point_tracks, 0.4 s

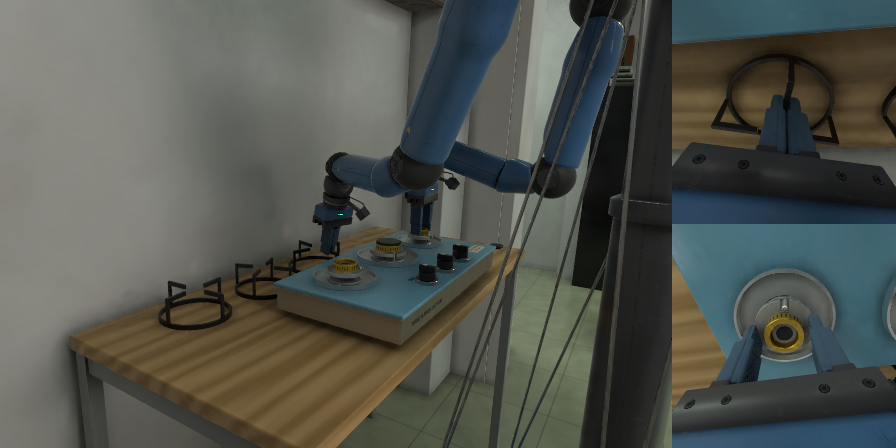R 230 11 1281, -2 98 22, -55 17 -82, 53. L -22 65 1245, -16 92 36, -75 13 -65, 6. Base. Camera 394, 2 -98 -22
0: (422.6, 183.1, 1.255)
1: (425.4, 224.8, 1.311)
2: (414.4, 229.5, 1.251)
10: (333.9, 205.3, 1.202)
11: (323.0, 248.5, 1.237)
12: (330.4, 246.9, 1.254)
base: (0.000, 0.000, 0.000)

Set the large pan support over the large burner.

0: (423.1, 178.7, 1.253)
1: (425.8, 220.6, 1.309)
2: (414.8, 225.2, 1.249)
10: (334.4, 201.4, 1.199)
11: (324.3, 244.7, 1.236)
12: (330.1, 243.5, 1.249)
